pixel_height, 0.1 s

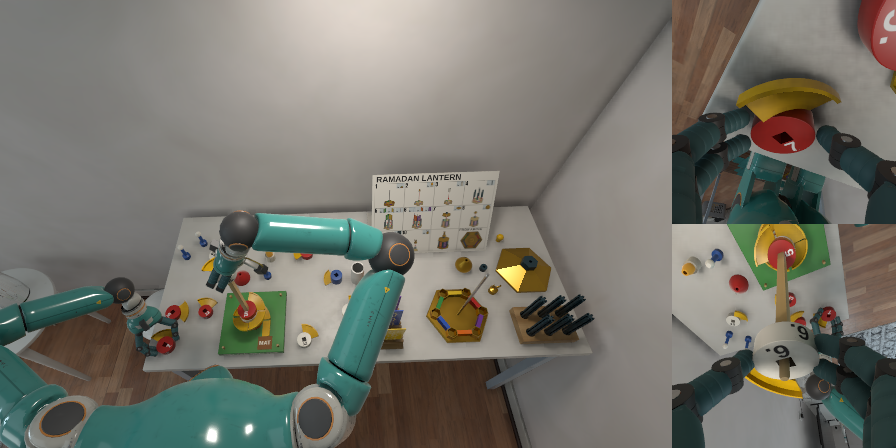R -275 742 384, -39 91 12, -29 0 -96, 45, tips 0 -31 145, 12 31 146, -12 31 147. L -546 1089 315, 24 91 -35, 82 0 57, 53, tips 0 35 146, 12 -35 147, -12 -35 147. Base. Camera 1112, -1 82 57, 100 1 0

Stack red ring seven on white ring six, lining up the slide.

R227275344500500500485t500521493i500483496m500483496 L164342021500500500481t500495500i500505500m500505500 B500500500
